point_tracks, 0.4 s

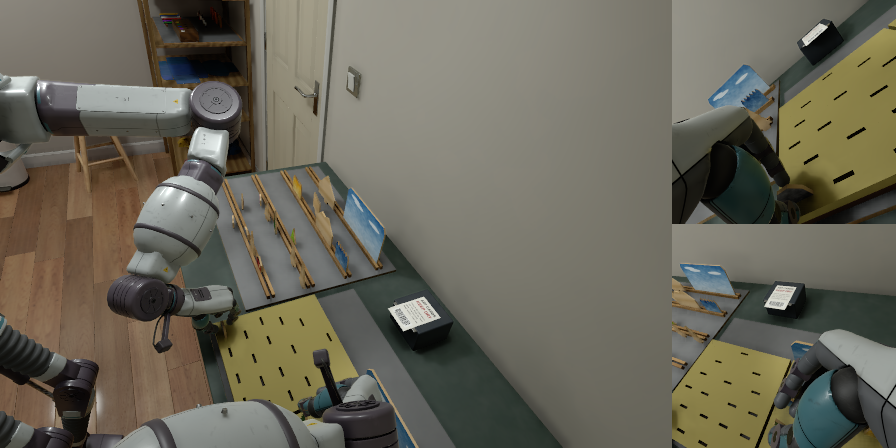R -31 296 675, -63 34 70, 74 -1 67, 19, tips 21 38 153, 30 78 154, 6 78 154. L -276 240 977, -4 62 79, -82 43 -37, 8, tips 21 -38 153, 23 -78 155, 9 -54 91. Base. Camera 881, 9 -78 -62
0: (365.4, 397.5, 0.592)
1: (306.9, 404.0, 0.662)
2: (325.1, 396.8, 0.689)
3: (0.021, 0.038, 0.153)
4: (0.030, 0.078, 0.154)
5: (0.006, 0.078, 0.154)
10: (210.3, 299.4, 0.882)
11: (215.2, 325.5, 0.972)
12: (225.9, 319.5, 0.982)
13: (0.021, -0.038, 0.153)
14: (0.023, -0.078, 0.155)
15: (0.009, -0.054, 0.091)
base: (0.000, 0.000, 0.000)

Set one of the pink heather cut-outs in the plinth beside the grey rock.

0: (365.4, 397.5, 0.592)
1: (306.9, 404.0, 0.662)
2: (325.1, 396.8, 0.688)
3: (0.022, 0.038, 0.154)
5: (0.006, 0.078, 0.155)
10: (211.3, 280.4, 0.862)
11: (216.2, 309.0, 0.952)
12: (227.2, 303.0, 0.962)
13: (0.022, -0.038, 0.153)
15: (0.009, -0.054, 0.092)
